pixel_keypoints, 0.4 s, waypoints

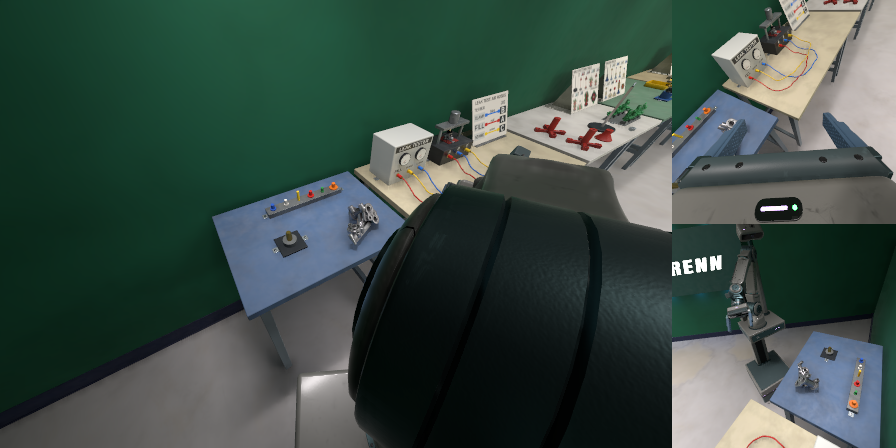R 321 -60 583, 28 -13 95, 90 38 -21, 110. Camera 1526, 0 -71 -70

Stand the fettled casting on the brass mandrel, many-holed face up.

R627463656582437594618480673
